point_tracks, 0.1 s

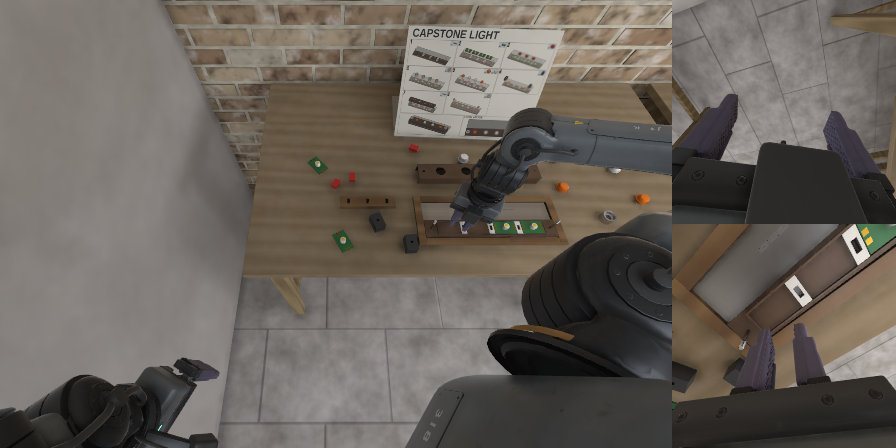R 315 -5 732, 1 45 90, 88 42 -22, 23. L -216 263 415, 0 45 89, 45 -80 40, 94. Base. Head -52 63. Camera 1566, 0 -45 -89
0: (480.4, 196.0, 0.625)
1: (451.2, 217.5, 0.737)
2: (467.7, 224.6, 0.728)
10: (131.4, 419.7, 0.308)
11: (209.1, 367.3, 0.438)
12: (156.3, 451.3, 0.392)
base: (0.000, 0.000, 0.000)
head: (-0.906, 1.100)

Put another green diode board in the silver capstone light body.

0: (455.5, 197.4, 0.624)
1: (430.4, 218.3, 0.737)
2: (446.0, 226.8, 0.726)
10: (131.2, 419.7, 0.308)
11: (209.0, 367.3, 0.438)
12: (156.2, 451.3, 0.392)
head: (-0.904, 1.100)
